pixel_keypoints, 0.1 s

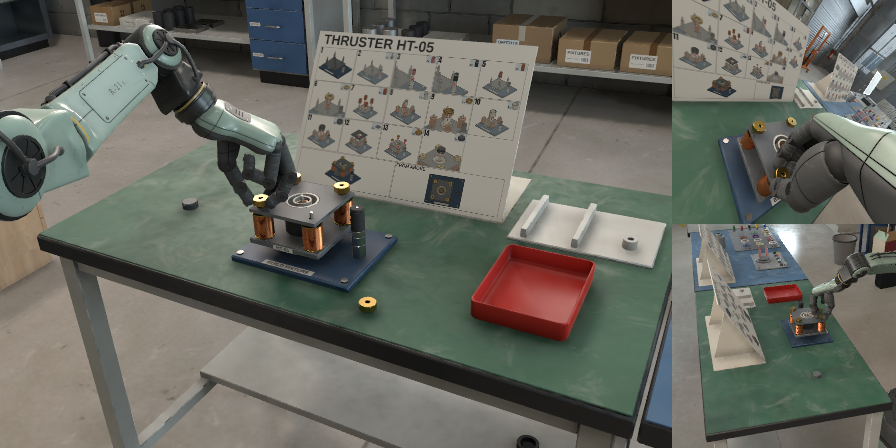R -120 -45 1058, 5 87 49, 99 -10 7, 14, tips 22 41 148, 31 72 150, 8 76 150, -14 52 67. Base. Camera 565, -5 -88 -47

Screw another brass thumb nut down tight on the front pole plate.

R413346500415456502428457495t502529489i497487495m499481491r500499501 B500500500
